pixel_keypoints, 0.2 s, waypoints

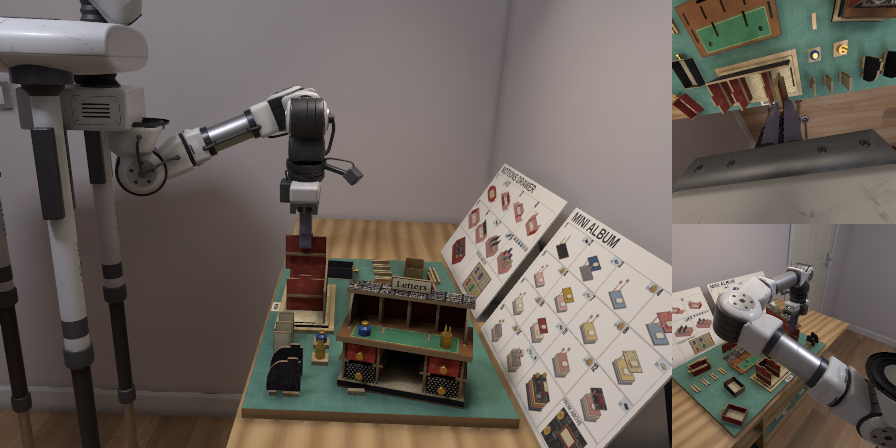R -55 29 959, -3 92 39, -2 39 -92, 3. Base. Camera 506, 3 -96 -29

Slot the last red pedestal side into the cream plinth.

R466463503465552500466559505 B500500500
